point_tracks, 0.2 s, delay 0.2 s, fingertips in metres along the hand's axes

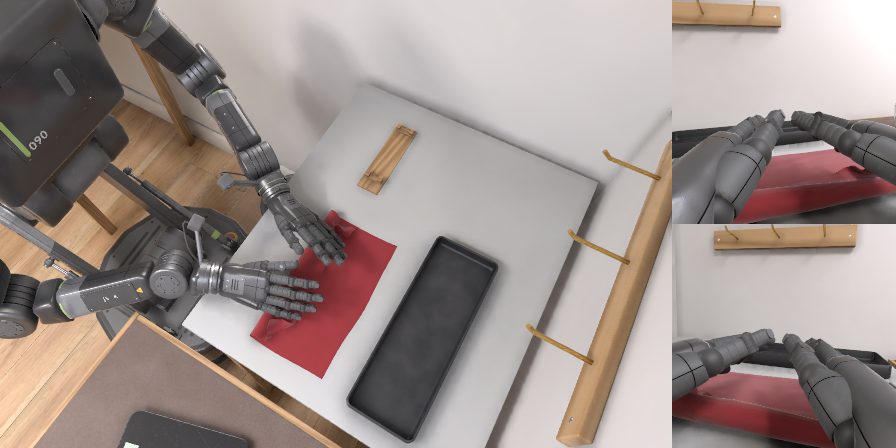R -88 99 963, 71 -1 70, 69 23 -69, 29, tips 55 104 74, 27 143 97, 4 153 102, -18 145 97, -40 123 85. L -81 78 970, 5 97 22, -76 -11 64, 30, tips 55 -104 74, 27 -144 97, 4 -154 102, -17 -145 98, -39 -123 85. Base. Camera 908, -3 -45 -89
0: (238.1, 278.7, 0.879)
1: (282.4, 269.5, 0.980)
2: (298.0, 276.9, 0.946)
3 thumb: (0.055, 0.104, 0.074)
4 index: (0.027, 0.143, 0.097)
5 middle: (0.004, 0.153, 0.102)
6 ring: (-0.018, 0.145, 0.097)
7 little: (-0.040, 0.123, 0.085)
10: (290.2, 202.7, 0.943)
11: (285.4, 260.2, 0.986)
12: (303.2, 264.3, 0.954)
13 thumb: (0.055, -0.104, 0.074)
14 index: (0.027, -0.144, 0.097)
15 middle: (0.004, -0.154, 0.102)
16 ring: (-0.017, -0.145, 0.098)
17 little: (-0.039, -0.123, 0.085)
base: (0.000, 0.000, 0.000)

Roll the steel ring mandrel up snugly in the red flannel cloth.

0: (238.3, 281.2, 0.899)
1: (281.6, 272.0, 1.000)
2: (296.9, 279.4, 0.966)
3 thumb: (0.057, 0.104, 0.074)
10: (289.2, 206.0, 0.959)
11: (284.5, 262.5, 1.002)
12: (302.0, 266.6, 0.970)
14 index: (0.027, -0.143, 0.097)
